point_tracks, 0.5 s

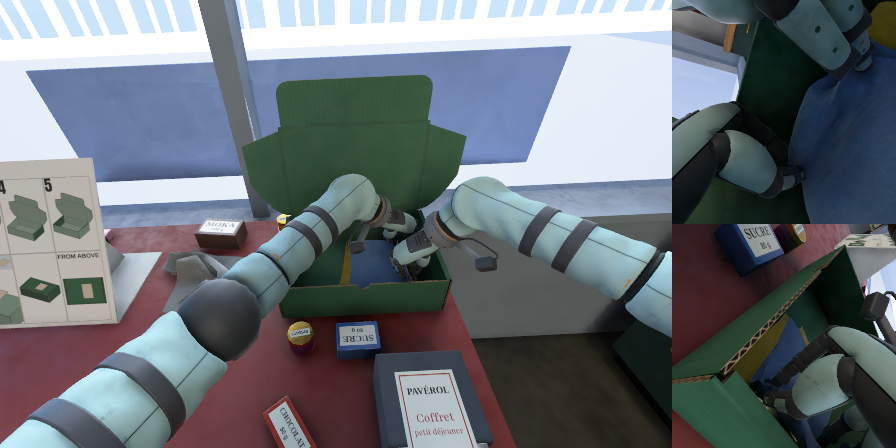R 138 97 586, 11 61 79, -99 12 5, 0, tips 12 30 104, 14 44 106, 6 38 53. L 140 37 664, 10 48 87, -99 11 6, 0, tips 13 -30 104, 14 -43 104, 6 -38 53. Base. Head 8 24. Camera 1277, -4 -79 -62
0: (411.2, 237.7, 0.491)
1: (410.7, 271.9, 0.585)
2: (400.4, 273.0, 0.586)
3: (0.012, 0.030, 0.104)
4: (0.014, 0.044, 0.106)
5: (0.006, 0.038, 0.053)
10: (403.2, 212.0, 0.560)
11: (393.5, 240.0, 0.665)
12: (402.5, 239.1, 0.664)
13: (0.013, -0.030, 0.104)
14: (0.014, -0.043, 0.104)
15: (0.006, -0.038, 0.053)
base: (0.000, 0.000, 0.000)
head: (0.139, 0.418)

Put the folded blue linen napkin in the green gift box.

0: (411.1, 237.6, 0.491)
1: (410.7, 271.9, 0.585)
2: (400.4, 273.0, 0.586)
3: (0.014, 0.040, 0.101)
4: (0.016, 0.032, 0.101)
10: (402.5, 212.1, 0.558)
11: (392.9, 240.2, 0.663)
12: (402.0, 239.2, 0.662)
13: (0.014, -0.038, 0.101)
14: (0.015, -0.036, 0.102)
